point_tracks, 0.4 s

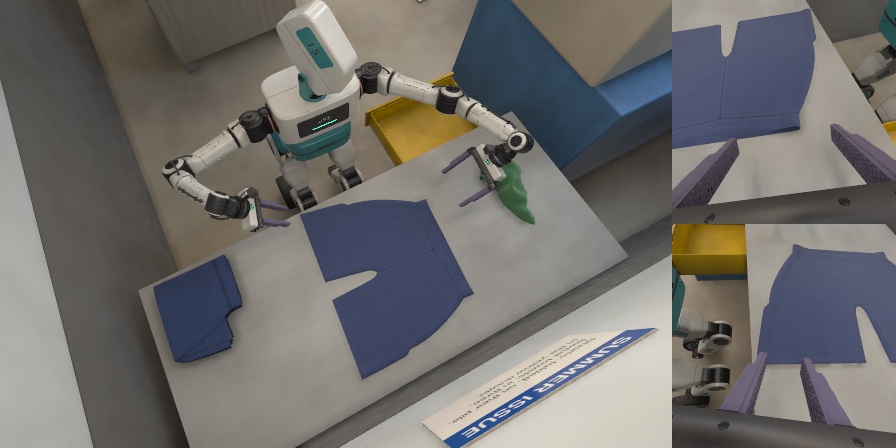R -177 -26 1275, 64 12 76, 21 92 -33, 47. L 421 -132 1328, -59 47 66, -35 -88 31, 128. Base. Camera 2154, -2 -33 -94
0: (254.9, 210.1, 1.184)
1: (281.6, 206.4, 1.286)
2: (284.8, 224.4, 1.264)
10: (481.9, 166.9, 1.249)
11: (444.1, 168.7, 1.352)
12: (462.9, 204.1, 1.305)
base: (0.000, 0.000, 0.000)

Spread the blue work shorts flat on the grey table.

0: (254.0, 211.4, 1.213)
1: (278.3, 205.4, 1.318)
2: (284.0, 222.1, 1.296)
